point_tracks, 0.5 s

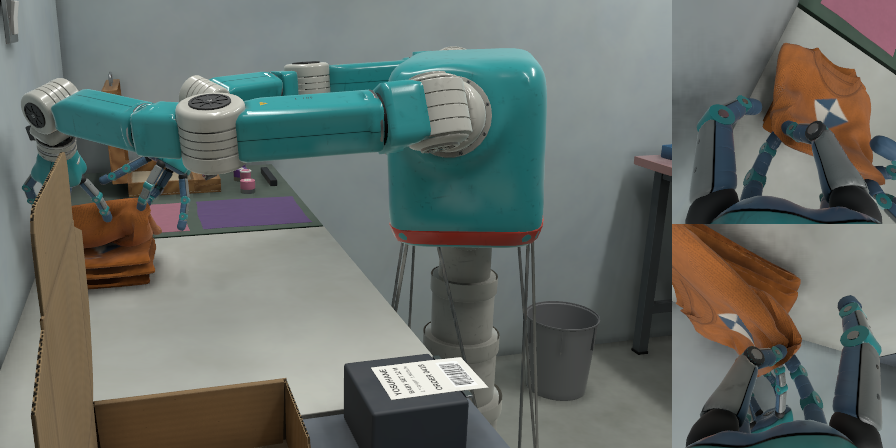R -337 -35 1297, -49 87 -5, 0 -5 -100, 0, tips 0 -5 123, 76 0 122, 0 9 124, -83 0 119. L -468 -26 1266, -18 72 67, 7 -67 74, 2, tips 0 6 122, 40 0 123, 0 -10 123, -75 0 122. Base. Camera 484, 0 -96 -28
0: (177.5, 143.9, 1.303)
1: (144.8, 203.5, 1.307)
2: (141.9, 202.6, 1.287)
3: (0.000, -0.005, 0.123)
4: (0.076, 0.000, 0.122)
5: (0.000, 0.009, 0.124)
6: (-0.083, 0.000, 0.119)
10: (56.6, 153.0, 1.185)
11: (64.2, 203.5, 1.274)
12: (59.7, 212.1, 1.258)
13: (0.000, 0.006, 0.122)
14: (0.040, 0.000, 0.123)
15: (0.000, -0.010, 0.123)
16: (-0.075, 0.000, 0.122)
base: (0.000, 0.000, 0.000)

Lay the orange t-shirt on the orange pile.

0: (178.1, 157.7, 1.308)
1: (145.5, 217.1, 1.311)
2: (142.6, 216.2, 1.291)
3: (0.000, 0.023, 0.100)
4: (0.075, 0.000, 0.122)
5: (0.000, -0.030, 0.086)
6: (-0.085, 0.000, 0.117)
10: (57.8, 168.5, 1.190)
11: (65.0, 218.1, 1.278)
12: (61.0, 225.9, 1.263)
13: (0.000, -0.021, 0.101)
15: (0.000, 0.027, 0.089)
